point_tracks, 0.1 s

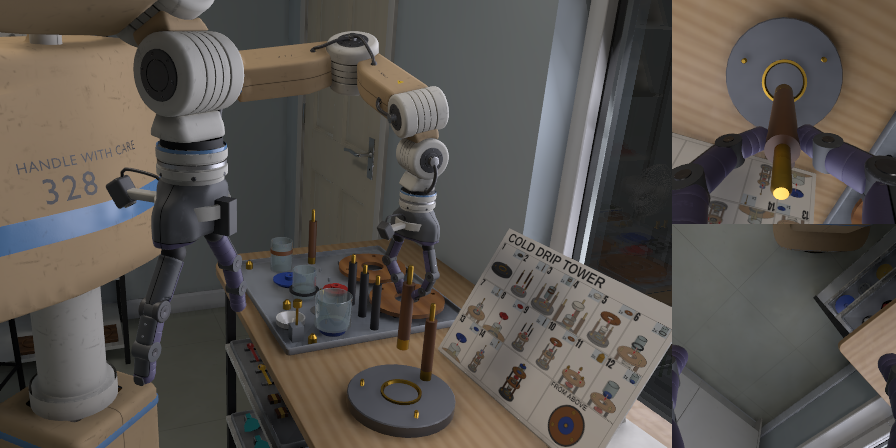R -131 99 586, -5 94 33, 39 -28 88, 126, tips 0 -74 146, 0 74 147. L 125 112 1076, -5 94 33, -72 -26 64, 14, tips 0 15 145, 0 -16 146. Base. Camera 687, 5 -94 -33
0: (192.5, 206.4, 0.547)
1: (144.6, 365.8, 0.522)
2: (236.8, 297.8, 0.650)
3: (0.000, -0.074, 0.146)
4: (0.000, 0.074, 0.147)
10: (414.0, 222.3, 1.037)
11: (399.5, 284.7, 1.087)
12: (415.5, 291.3, 1.065)
13: (0.000, 0.015, 0.145)
14: (0.000, -0.016, 0.146)
base: (0.000, 0.000, 0.000)

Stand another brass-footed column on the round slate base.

0: (191.8, 205.5, 0.547)
1: (144.0, 364.6, 0.523)
2: (236.2, 297.0, 0.651)
10: (413.6, 221.8, 1.037)
11: (402.5, 285.6, 1.083)
12: (411.7, 289.4, 1.070)
13: (0.000, -0.009, 0.132)
14: (0.000, 0.020, 0.124)
base: (0.027, -0.025, -0.001)
